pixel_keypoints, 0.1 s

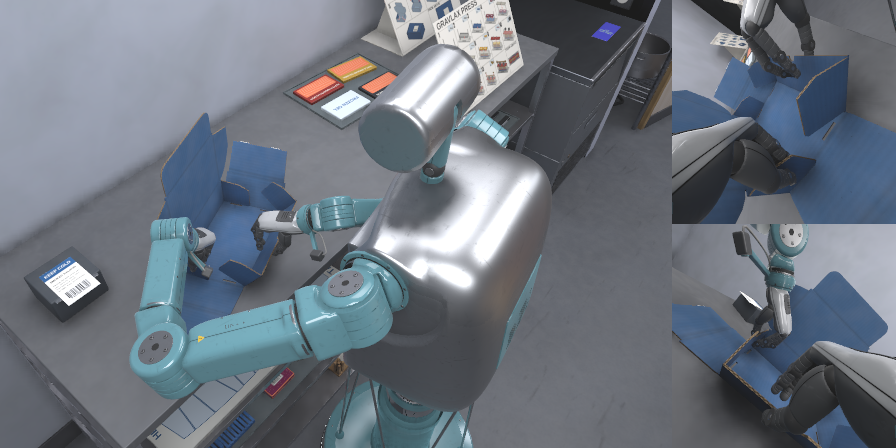R -167 49 1283, -38 55 74, -88 -46 -11, 21, tips 15 16 124, 21 51 126, 4 53 125. L -317 94 1269, -29 66 70, -36 60 -71, 0, tips 11 -38 124, 21 -49 125, 4 -50 123. Base. Camera 1040, 2 -68 -73

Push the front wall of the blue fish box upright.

R444490497432536497424529499t501519498i499492496m500497498 L368514506360570505365561505t507471488i499517492m500504498
